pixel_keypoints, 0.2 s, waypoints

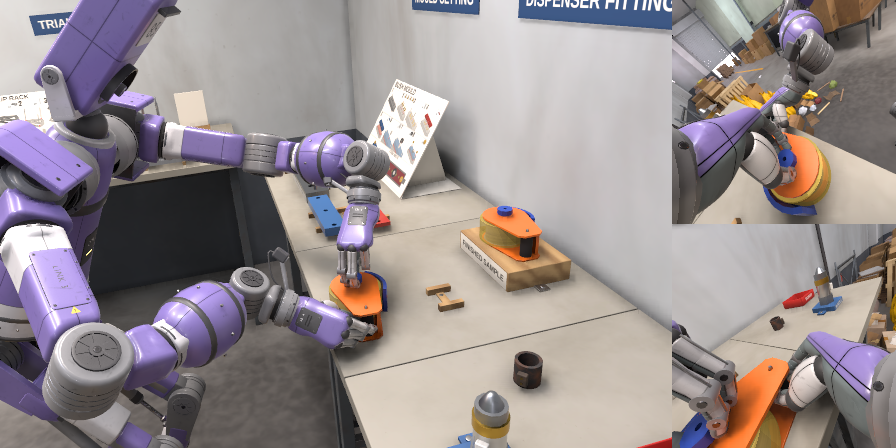R 53 182 948, 72 24 66, 59 29 -75, 8, tips 15 30 124, 15 62 125, 7 45 62, -10 43 56. L 34 99 1008, 8 90 42, 26 -42 87, 23, tips 16 -29 124, 24 -66 125, 6 -67 125, -10 -42 57. Camera 1390, -8 -90 -42

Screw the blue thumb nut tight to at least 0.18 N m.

R480637500525645497532653503t503522492i504479492m500500500r500500500 L511491499520570491512580507t499484495i499507498m500509497r500500500
